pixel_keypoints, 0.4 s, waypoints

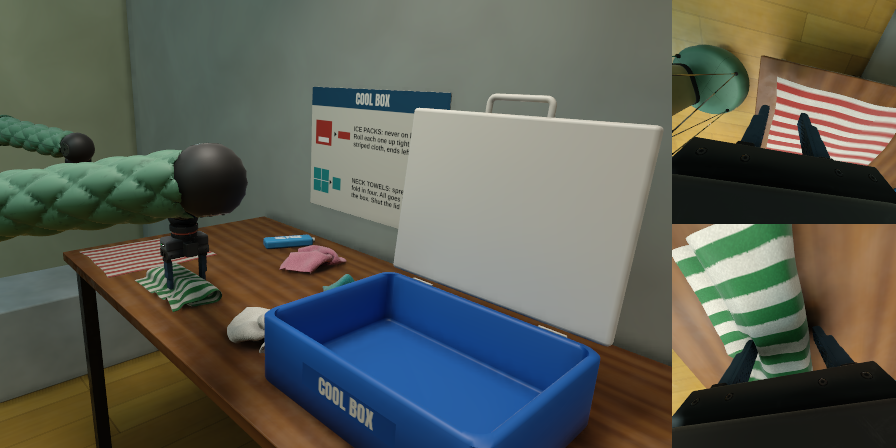R -387 146 1303, -3 96 27, 76 -15 64, 77. L -748 -18 1500, -3 96 27, 75 -15 64, 41. Camera 525, 3 -96 -27

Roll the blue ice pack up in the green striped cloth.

R349516500339587508362578492
